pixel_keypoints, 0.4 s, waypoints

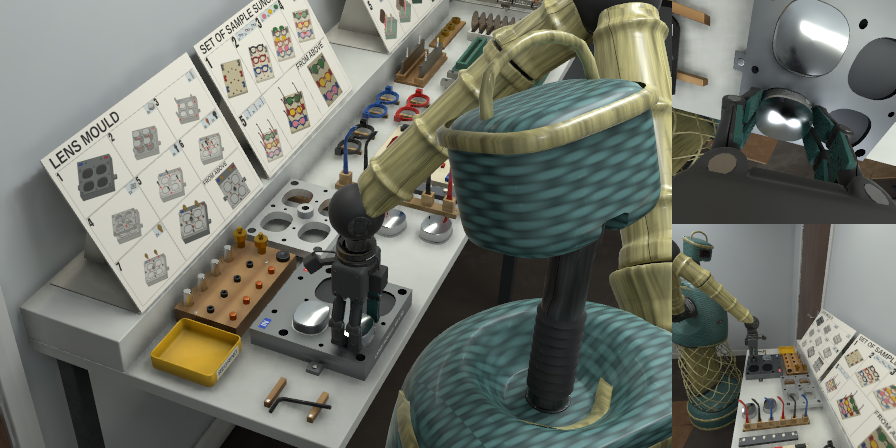R 33 168 1564, 1 81 59, 41 -54 74, 65. Base. Camera 1115, -1 -81 -59

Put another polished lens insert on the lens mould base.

R519568501510672504527631499 B500500500
